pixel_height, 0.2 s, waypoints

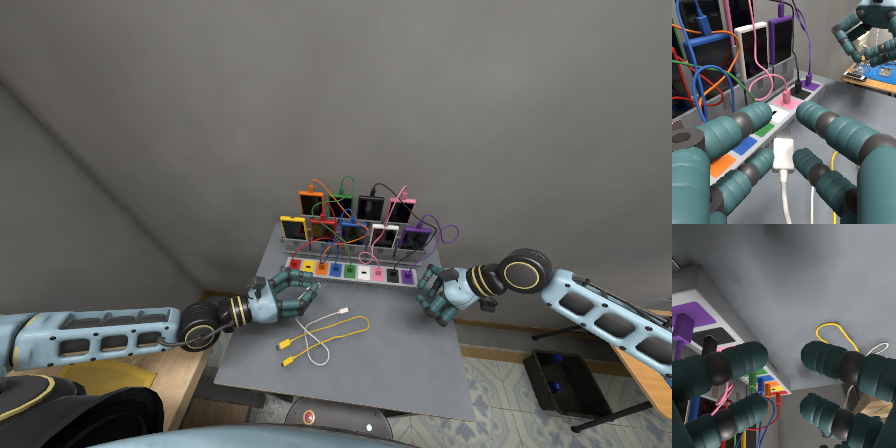R 204 523 229, -56 82 13, -34 -7 -94, 17, tips 19 -16 109, 19 17 109, -19 17 109, -19 -18 109. L -63 483 239, 86 21 46, 47 -1 -88, 14, tips 19 15 132, 19 -15 131, -19 -14 133, -19 14 132. Base. Camera 623, 0 75 67, 100 0 0

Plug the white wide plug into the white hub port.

R400300084506485479496t500503498i500495498m500495498r500504498 L308286141501501500499i500500500m498510497r499489497
